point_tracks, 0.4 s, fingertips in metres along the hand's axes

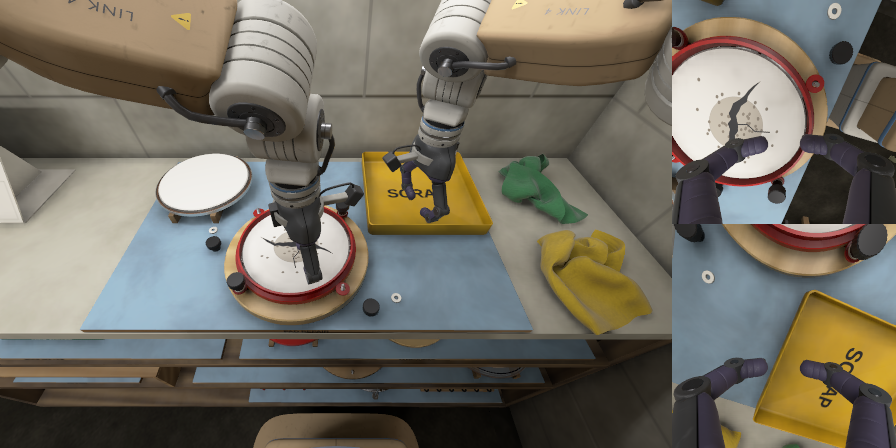R 152 -32 540, 0 66 75, -34 -70 62, 31, tips 0 -24 130, 0 23 131. L -49 58 463, -1 65 76, 33 72 -62, 30, tips 0 24 130, 0 -23 131. Base. Head 0 49. Camera 489, 0 -66 -75
0: (432.1, 151.8, 0.451)
1: (422.9, 215.2, 0.524)
2: (409.1, 197.2, 0.556)
3 thumb: (0.000, -0.024, 0.130)
4 index: (0.000, 0.023, 0.131)
10: (297.5, 207.1, 0.373)
11: (308.6, 271.6, 0.448)
12: (300.5, 246.9, 0.479)
13 thumb: (0.000, 0.024, 0.130)
14 index: (0.000, -0.023, 0.131)
base: (0.000, 0.000, 0.000)
head: (0.001, 0.850)

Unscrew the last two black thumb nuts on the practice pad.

0: (433.0, 140.1, 0.471)
1: (417.8, 202.9, 0.545)
2: (416.8, 185.1, 0.579)
3 thumb: (0.000, -0.025, 0.130)
4 index: (0.000, 0.024, 0.131)
10: (321.9, 219.0, 0.359)
11: (326.6, 284.1, 0.433)
12: (322.6, 256.6, 0.466)
head: (0.003, 0.851)
